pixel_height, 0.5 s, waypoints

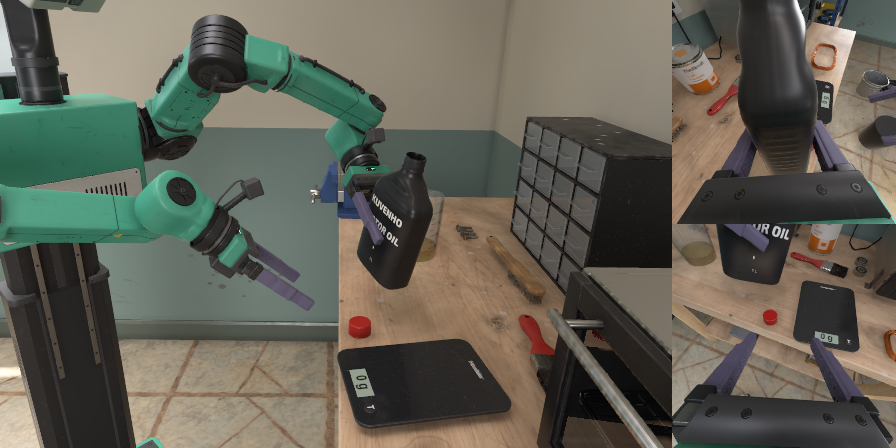R -55 366 678, 71 67 22, 30 0 -96, 80. L 101 321 785, 34 58 -74, -88 -9 -47, 57. Camera 491, 0 36 93, 100 -1 0

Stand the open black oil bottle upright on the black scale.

R296286125500500500500 L425287139482528486490
